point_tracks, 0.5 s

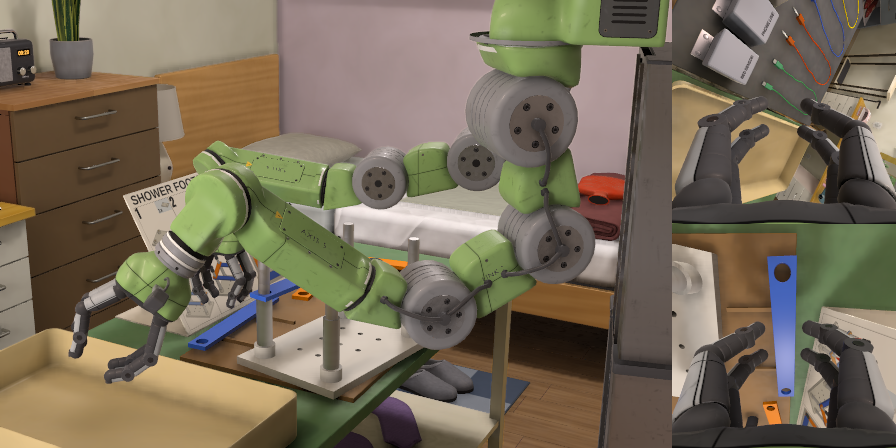R -216 137 1809, 0 96 28, -90 -13 42, 41, tips 19 -28 147, 18 29 147, -18 28 147, -18 -28 147. L -295 163 1176, -64 76 10, -76 -60 -23, 35, tips 18 26 147, 18 -26 147, -18 -26 146, -18 25 146. Base. Camera 741, 1 -96 -29
0: (219.7, 234.5, 1.775)
1: (235.2, 297.2, 1.797)
2: (208.0, 292.2, 1.822)
3: (0.019, -0.028, 0.147)
4: (0.018, 0.029, 0.147)
5: (-0.018, 0.028, 0.147)
6: (-0.018, -0.028, 0.147)
10: (157.0, 280.8, 1.164)
11: (78.7, 341.4, 1.170)
12: (115.3, 366.9, 1.183)
13: (0.018, 0.026, 0.147)
14: (0.018, -0.026, 0.147)
15: (-0.018, -0.026, 0.146)
16: (-0.018, 0.025, 0.146)
base: (0.000, 0.000, 0.000)

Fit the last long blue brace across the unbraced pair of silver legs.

0: (220.2, 240.0, 1.779)
1: (235.6, 302.5, 1.800)
2: (208.6, 297.4, 1.825)
10: (157.2, 289.2, 1.167)
11: (79.1, 349.6, 1.173)
12: (115.6, 374.9, 1.186)
14: (0.018, -0.026, 0.146)
15: (-0.018, -0.026, 0.147)
16: (-0.018, 0.025, 0.147)
